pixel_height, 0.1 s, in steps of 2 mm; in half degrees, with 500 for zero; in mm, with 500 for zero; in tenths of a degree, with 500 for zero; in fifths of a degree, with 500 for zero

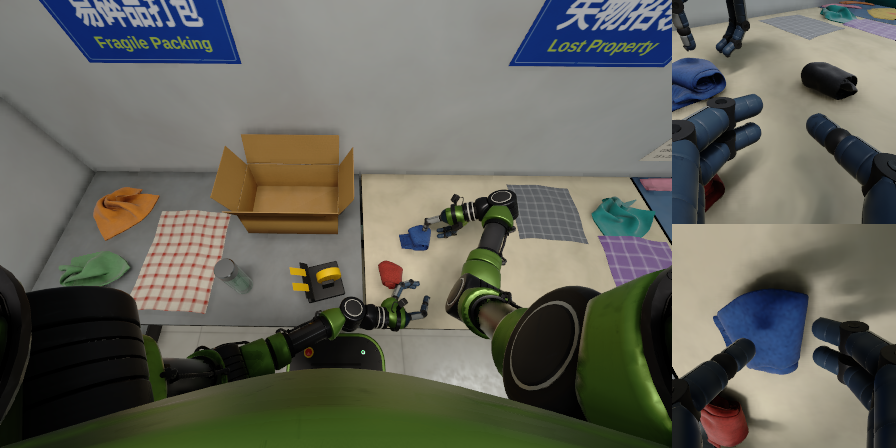R 344 847 421, -31 95 4, 94 31 -12, 41, tips 0 -30 146, 12 28 147, -12 29 147. L 255 822 196, 78 24 58, 59 0 -80, 32, tips 0 25 146, 12 -24 147, -12 -24 147. Base. Head 0 62. Camera 1712, 0 88 47, 100 0 0

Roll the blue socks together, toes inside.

R429232428500510503499t500500500i500501500m500500500 L419292445500500500501t500501500i500500500m500500500 B500500500 E501500
